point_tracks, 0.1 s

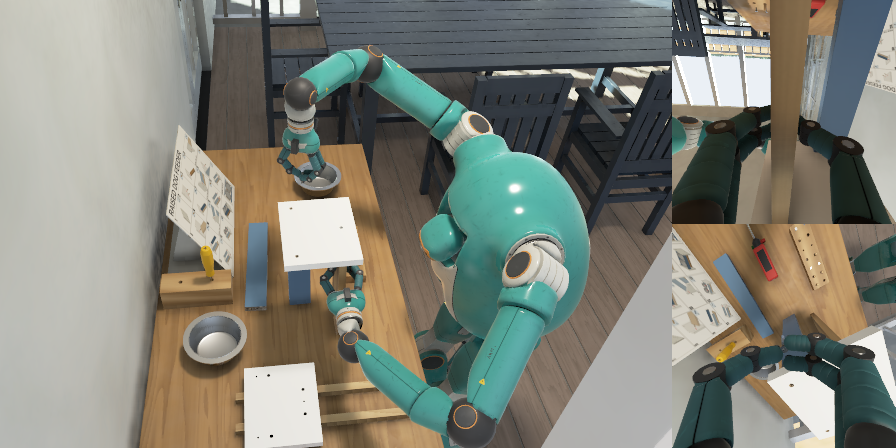R -85 -117 1424, -3 73 69, 94 25 -23, 0, tips 0 -10 129, 12 8 131, -12 6 130. L 10 107 1423, -12 -69 71, -99 6 -12, 11, tips 0 14 145, 12 -14 146, -12 -14 146. Base. Camera 1283, 4 -73 -68
0: (300.0, 135.9, 1.342)
1: (296.9, 175.2, 1.427)
2: (304.4, 177.0, 1.422)
3: (0.000, -0.010, 0.129)
4: (0.012, 0.008, 0.131)
5: (-0.012, 0.006, 0.130)
10: (345.8, 304.3, 1.338)
11: (332.9, 266.6, 1.422)
12: (345.3, 265.7, 1.425)
13: (0.000, 0.014, 0.145)
14: (0.012, -0.014, 0.146)
15: (-0.012, -0.014, 0.146)
base: (0.000, 0.000, 0.000)

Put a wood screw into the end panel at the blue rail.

0: (292.2, 134.6, 1.296)
1: (289.5, 174.7, 1.382)
2: (296.7, 177.3, 1.376)
3: (0.000, -0.008, 0.128)
4: (0.012, 0.006, 0.130)
5: (-0.012, 0.007, 0.130)
10: (345.9, 304.0, 1.337)
11: (335.2, 266.1, 1.421)
12: (343.3, 265.6, 1.424)
13: (0.000, -0.019, 0.126)
14: (0.012, 0.018, 0.127)
15: (-0.012, 0.017, 0.129)
